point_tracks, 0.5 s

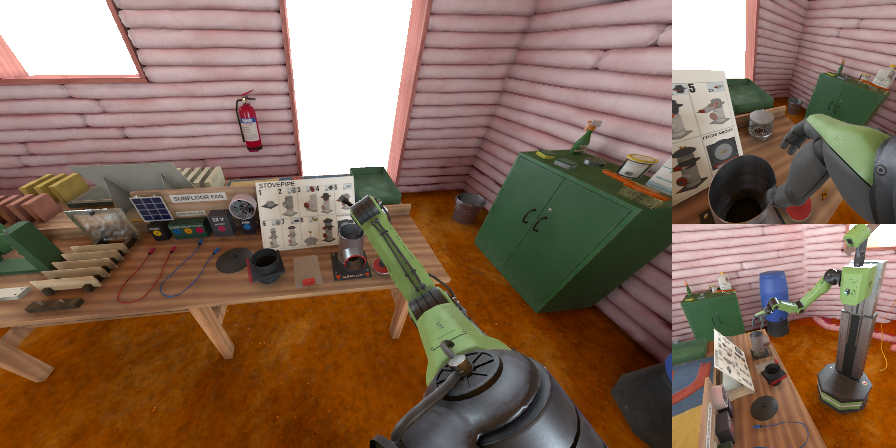R 107 11 811, -20 53 82, 74 -47 49, 61, tips 15 12 125, 23 88 126, 7 86 125, -10 40 66. Base. Head -34 38. Camera 729, 0 -79 -62
0: (376.4, 206.5, 0.713)
1: (356.9, 231.5, 0.791)
2: (371.9, 221.0, 0.831)
3: (0.015, 0.012, 0.125)
4: (0.023, 0.088, 0.126)
5: (0.007, 0.086, 0.125)
6: (-0.010, 0.040, 0.066)
base: (0.000, 0.000, 0.000)
head: (-0.597, 0.664)

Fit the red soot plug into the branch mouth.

0: (394.3, 231.1, 0.741)
1: (374.5, 248.0, 0.834)
2: (387.1, 240.6, 0.858)
3: (0.015, 0.021, 0.124)
4: (0.023, 0.077, 0.125)
5: (0.007, 0.074, 0.124)
6: (-0.010, 0.040, 0.065)
